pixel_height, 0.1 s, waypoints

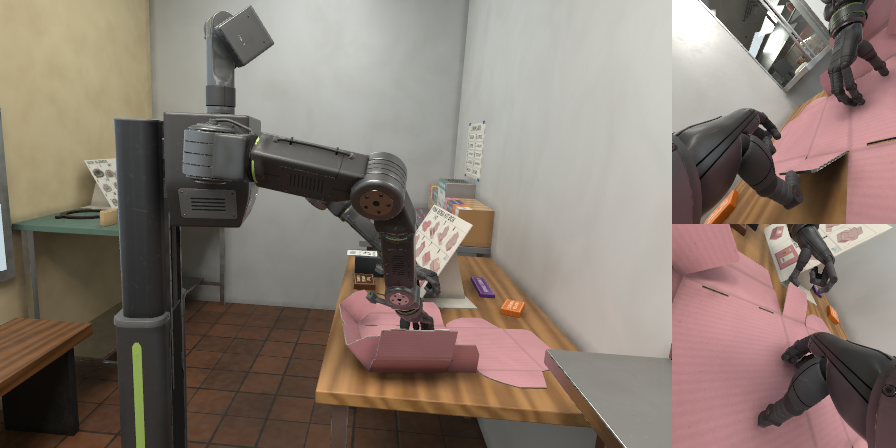R 206 489 1049, 2 100 1, 58 -2 81, 73, tips 11 -5 104, 17 78 106, 4 82 105, -11 81 102, -23 81 90. L 285 443 1232, 32 85 -41, -51 52 68, 31, tips 12 -9 91, 13 -68 91, 5 -37 62, -8 -34 56, -18 -33 50. Base. Camera 503, 1 19 98, 100 -4 0

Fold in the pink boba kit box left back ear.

R410346004502500500482t502523501i500492501m499494500r500500500l500502499 L429302058497500499501t508501500m500500500r500500500l501500500 B500500500
